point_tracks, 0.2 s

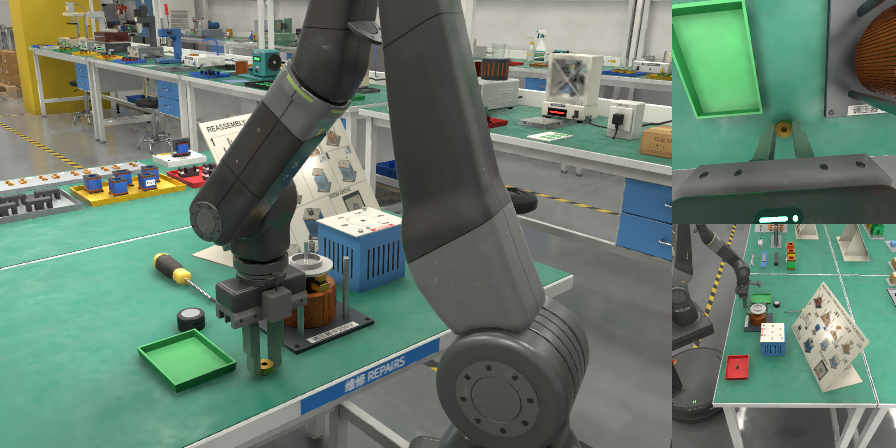R -96 181 857, -1 95 33, 77 -20 60, 22. Base. Camera 469, 1 -95 -32
0: (260.4, 276.3, 0.818)
1: (249.8, 364.3, 0.844)
2: (276.5, 353.8, 0.870)
base: (0.000, 0.000, 0.000)

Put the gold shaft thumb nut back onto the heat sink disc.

0: (260.3, 276.0, 0.817)
1: (256.8, 361.2, 0.850)
2: (269.4, 356.3, 0.863)
